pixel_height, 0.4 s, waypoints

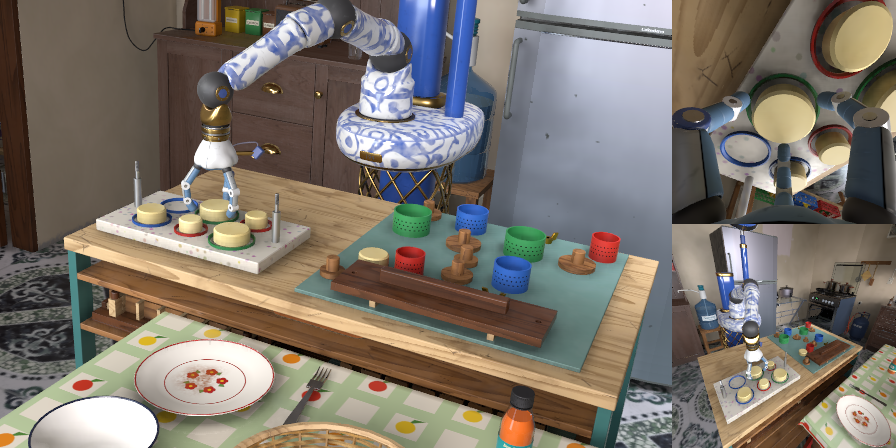R -221 642 1659, 2 100 0, -30 0 -95, 85, tips 0 -51 147, 43 25 147, -44 25 146. Base. Camera 698, 2 38 93, 100 -6 0

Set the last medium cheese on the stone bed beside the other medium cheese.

R216193080500500500501t500499500i500500500m499500500 B500500500
